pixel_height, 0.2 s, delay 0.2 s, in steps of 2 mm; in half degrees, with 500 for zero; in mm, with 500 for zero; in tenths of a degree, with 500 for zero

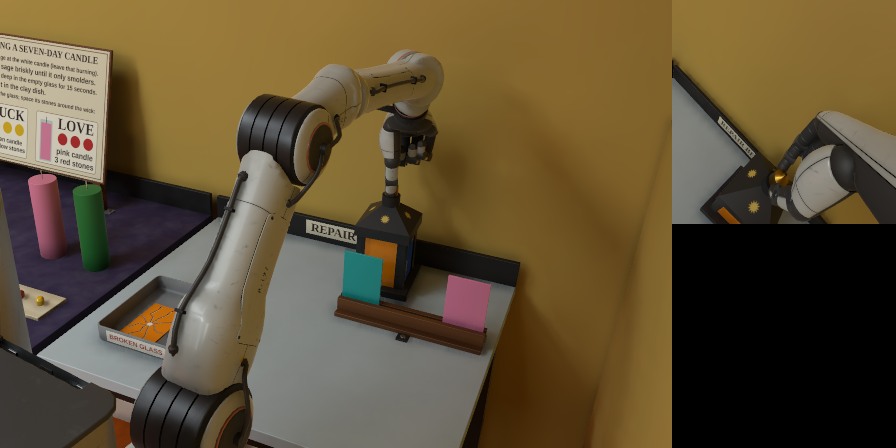R 138 570 1313, -2 100 0, 14 0 99, 8, tips 21 45 176, 22 88 178, 9 62 93, -14 58 82, -30 58 75. Base. Camera 1667, 2 45 89, 100 -4 0

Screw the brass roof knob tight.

R391183548499546499492t501513496i502485496m500502496r499502498l500502498 B500500500
